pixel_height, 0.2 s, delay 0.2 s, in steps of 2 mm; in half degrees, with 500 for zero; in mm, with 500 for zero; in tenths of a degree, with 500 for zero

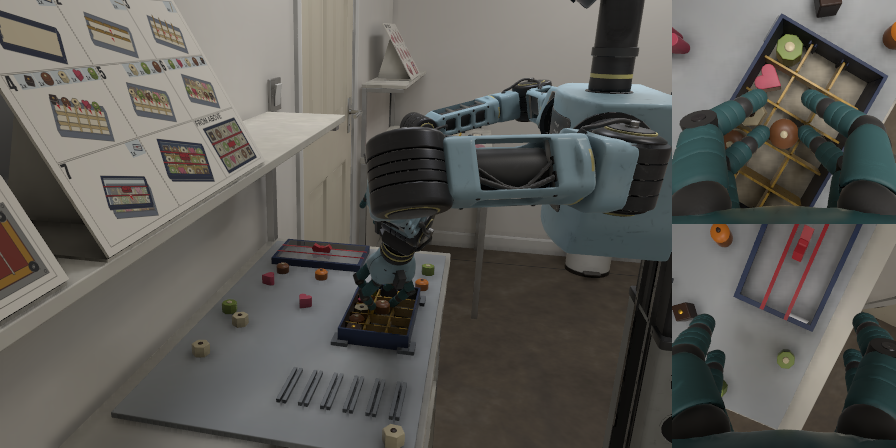R 100 420 1327, -41 91 -9, -20 0 98, 112, tips 19 -66 131, 19 66 131, -19 66 131, -19 -66 131. L 88 486 1020, -15 85 51, 96 0 28, 28, tips 19 22 131, 19 -22 131, -19 -21 131, -19 21 131. Base. Camera 1364, 0 32 95, 100 -1 0

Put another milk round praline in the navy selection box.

Rt500500500i500500500m500500500r500500500 L379288446500500500520t500510500i500490500m500489500r500511499 B500500500
